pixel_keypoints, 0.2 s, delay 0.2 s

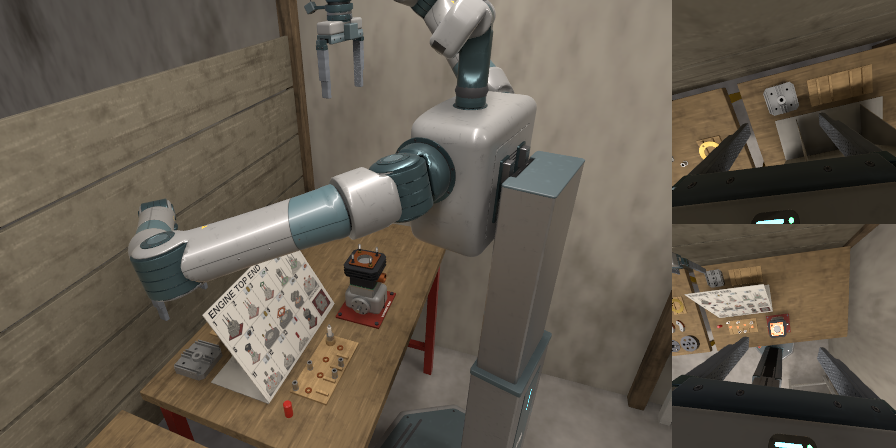R 20 -367 1166, 6 86 50, 63 -43 65, 128. L -407 202 1164, 7 86 51, 49 -47 73, 128. Base. Camera 977, -6 -86 -50

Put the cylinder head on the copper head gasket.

R504224500 L344614552370638550337691548 B500500500
